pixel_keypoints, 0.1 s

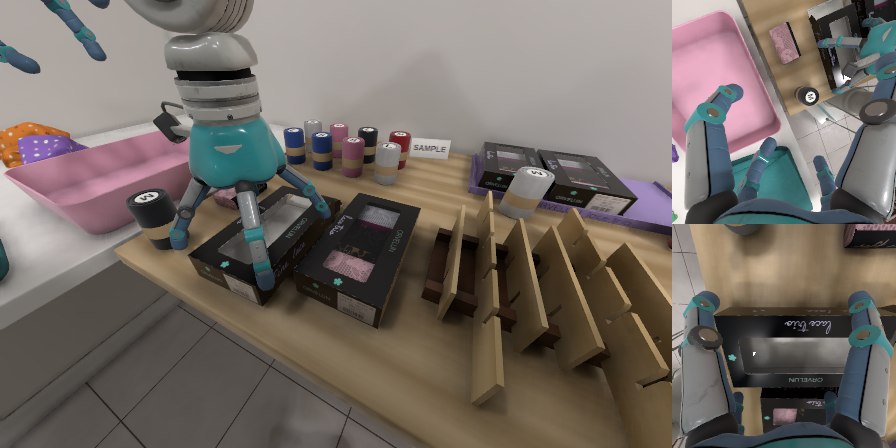R -93 6 272, 0 78 63, 94 -21 27, 126, tips 0 -83 117, 84 0 117, 0 83 117, -83 0 117. L -301 -173 226, 26 75 61, 96 -16 -21, 106, tips 0 98 105, 63 0 123, 0 -22 123, -63 0 123. Base. Camera 214, 0 -78 -62

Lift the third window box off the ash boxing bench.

R398372538t500500501i499500500m500500500r500500500 L088068498249209496161272501t500500500i500500500m500500500r500500500 B500500500
